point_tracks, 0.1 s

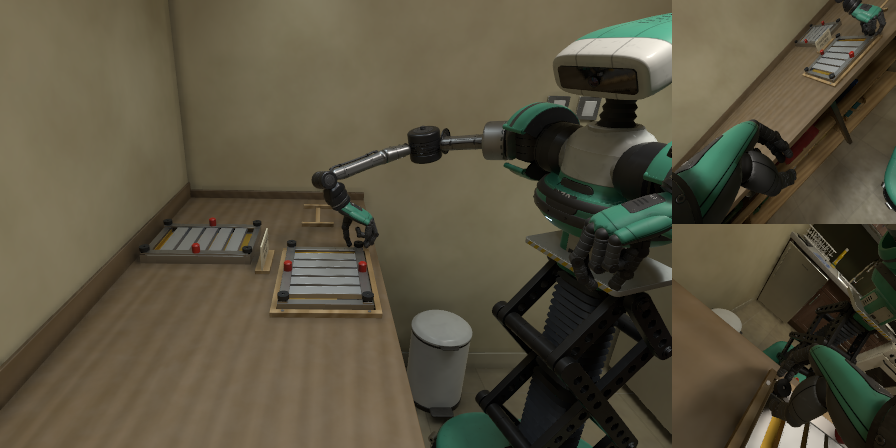R 64 54 1265, -3 93 38, 99 -1 11, 34, tips 15 22 124, 24 71 125, 7 71 125, -10 40 66, -21 39 59. L 372 77 599, -1 92 38, 98 10 -20, 16, tips 15 -31 125, 23 -61 126, 7 -62 126, -10 -40 66, -21 -39 59. Base. Camera 573, 3 -93 -38
0: (359.0, 203.1, 1.220)
1: (347.9, 241.7, 1.262)
2: (365.9, 241.4, 1.268)
3: (0.015, 0.022, 0.124)
4: (0.024, 0.071, 0.125)
5: (0.007, 0.071, 0.125)
6: (-0.010, 0.040, 0.066)
7: (-0.021, 0.039, 0.059)
10: (625.6, 196.6, 0.553)
11: (616.3, 279.8, 0.595)
12: (588.3, 276.7, 0.602)
13: (0.015, -0.031, 0.125)
14: (0.023, -0.061, 0.126)
15: (0.007, -0.062, 0.126)
16: (-0.010, -0.040, 0.066)
17: (-0.021, -0.039, 0.059)
base: (0.000, 0.000, 0.000)

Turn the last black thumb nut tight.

0: (359.1, 203.2, 1.216)
1: (349.4, 241.8, 1.260)
2: (364.5, 241.7, 1.264)
3: (0.015, 0.027, 0.124)
4: (0.024, 0.066, 0.125)
5: (0.007, 0.067, 0.125)
7: (-0.021, 0.039, 0.060)
10: (625.8, 196.6, 0.553)
11: (616.5, 279.8, 0.595)
12: (588.3, 276.7, 0.602)
17: (-0.021, -0.039, 0.058)
